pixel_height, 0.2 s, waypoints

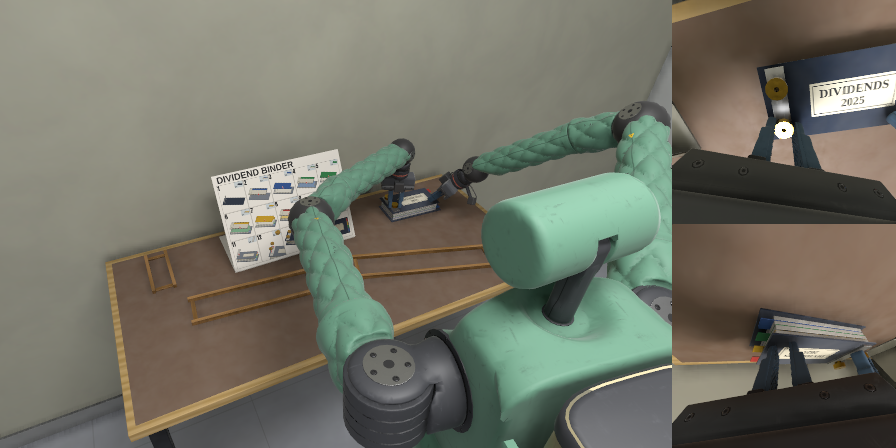R 375 941 1380, -51 79 35, -57 0 -82, 16. L 229 936 1325, 0 100 0, 100 0 1, 24. Base. Camera 996, 1 61 79, 100 -2 0

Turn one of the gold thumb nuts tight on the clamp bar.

R432197050499500499500 L394203060500552500494 B500500500
